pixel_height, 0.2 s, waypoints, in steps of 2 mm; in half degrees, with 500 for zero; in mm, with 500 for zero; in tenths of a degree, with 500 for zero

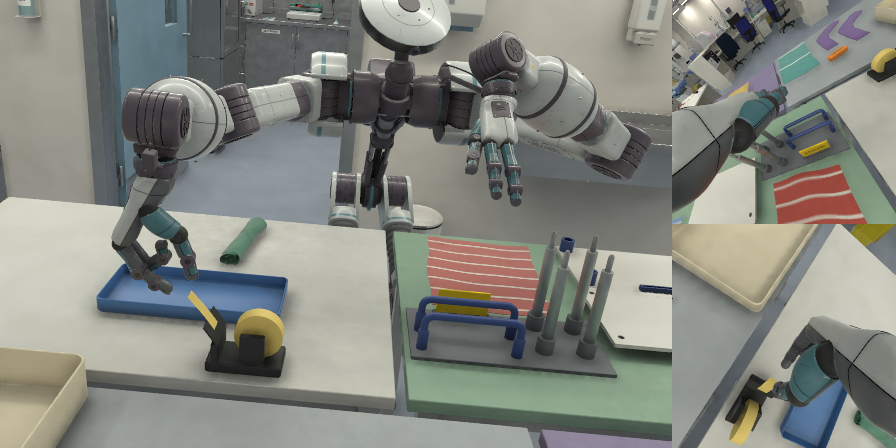R -217 487 899, 56 83 -3, -82 56 4, 14, tips 21 34 153, 23 82 155, 9 54 93. L 312 380 1145, 0 100 0, -7 0 100, 35, tips 72 -128 92, 38 -177 119, 6 -189 125. Base. Camera 1459, 3 39 92, 100 -8 0

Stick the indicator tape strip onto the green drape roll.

R175275486500500500501t500500500i500500500m500500499 L483185539500500500499t501500500i500500499m499500500 B500500500
